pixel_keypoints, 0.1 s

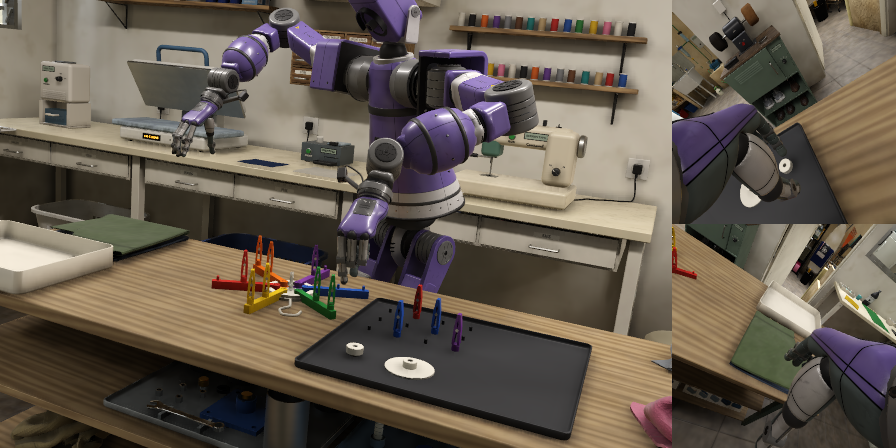R -382 -201 1967, -9 97 22, -56 13 -82, 96, tips 15 -12 123, 21 106 124, 4 106 125, -13 107 122. L 23 88 1281, -9 97 21, 35 -17 92, 22, tips 14 -21 125, 15 -72 126, 7 -44 74, -10 -40 66. Base. Camera 489, 9 -97 -22

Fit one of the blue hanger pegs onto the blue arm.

R364325500376389500346392500 L529488494527582492519589496t500499500i500501499m500500500r500500500
